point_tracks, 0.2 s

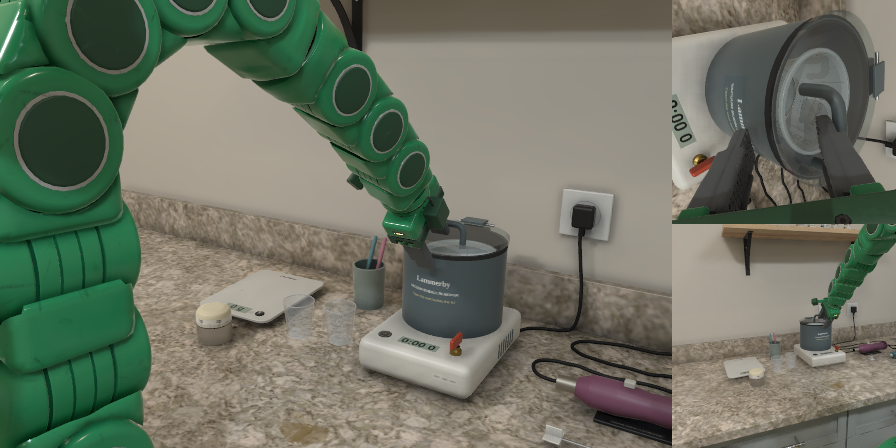R 147 31 944, 39 54 75, 40 -83 39, 52. Camera 521, -1 -96 -29
0: (407.6, 198.8, 0.854)
1: (422.9, 263.6, 0.930)
2: (439.0, 224.1, 0.958)

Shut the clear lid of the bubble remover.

0: (407.4, 200.1, 0.855)
1: (422.7, 264.9, 0.930)
2: (438.9, 225.3, 0.958)
